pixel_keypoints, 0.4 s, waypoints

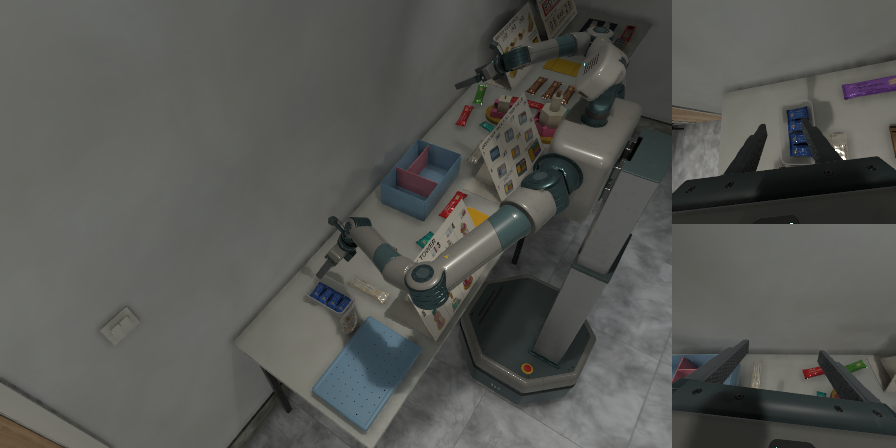R 554 -608 1975, -47 2 88, 71 -58 39, 128. L -35 159 1666, -41 56 72, 54 -49 69, 64. Base. Camera 1560, -10 -64 -76

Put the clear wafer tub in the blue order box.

R652269500 L484552527494569524479593534 B500500500
